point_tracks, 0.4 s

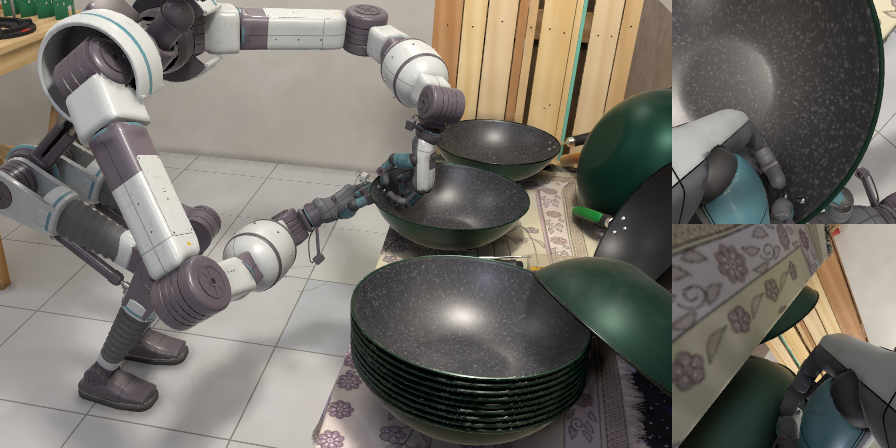R 112 -81 1734, 77 -26 -58, 43 -46 78, 0, tips 24 46 133, 27 69 136, 9 56 78. L 117 -81 1733, -73 34 59, -49 -87 -11, 5, tips 24 -39 133, 27 -74 136, 9 -55 79. Base. Camera 1347, 2 -89 -46
0: (342.8, 203.3, 1.803)
1: (380.2, 191.1, 1.726)
2: (383.3, 187.5, 1.742)
3: (0.024, 0.046, 0.133)
4: (0.027, 0.069, 0.136)
5: (0.009, 0.056, 0.078)
10: (424.5, 169.8, 1.663)
11: (381.6, 184.5, 1.732)
12: (386.5, 193.5, 1.735)
13: (0.024, -0.039, 0.133)
14: (0.027, -0.074, 0.136)
15: (0.009, -0.055, 0.079)
base: (0.000, 0.000, 0.000)

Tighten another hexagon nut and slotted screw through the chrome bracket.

0: (342.9, 203.2, 1.803)
1: (380.3, 191.0, 1.726)
2: (383.4, 187.4, 1.741)
3: (0.025, 0.051, 0.131)
4: (0.028, 0.063, 0.132)
10: (423.5, 169.8, 1.660)
11: (380.7, 184.7, 1.730)
12: (386.4, 192.2, 1.737)
13: (0.024, -0.040, 0.133)
14: (0.026, -0.075, 0.136)
